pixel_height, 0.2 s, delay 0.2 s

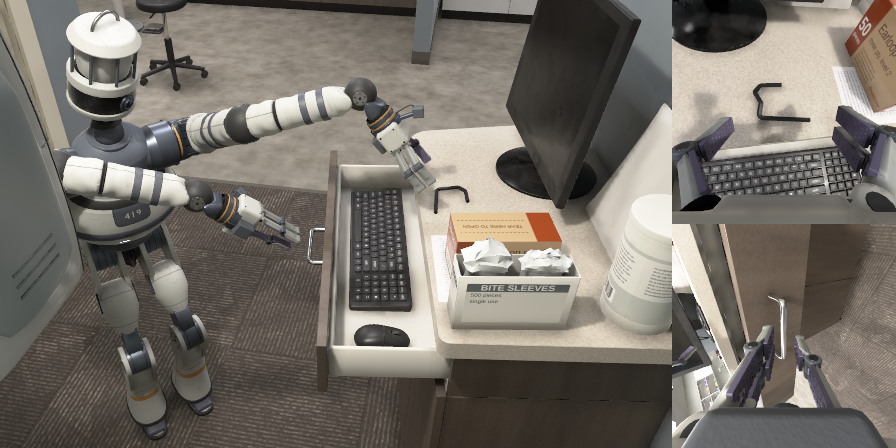R -108 863 1085, 78 61 15, -62 78 2, 25. L 202 737 1160, 65 74 -17, -13 -11 -99, 117. Camera 949, 0 60 80, 100 0 0

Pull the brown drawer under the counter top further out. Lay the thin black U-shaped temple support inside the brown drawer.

R287238086500500499500 L429173211502503496500
